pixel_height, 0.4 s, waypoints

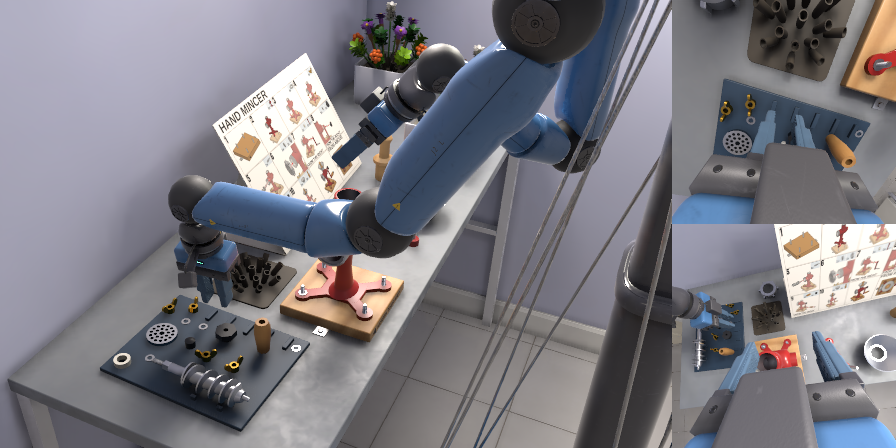R 38 606 1150, -58 77 27, 43 0 90, 78. L -197 835 1024, 8 98 16, 94 -2 -34, 26. Base. Camera 901, 1 55 83, 100 -1 0

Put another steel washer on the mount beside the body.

R352147295500500500500 L202299062497484503500
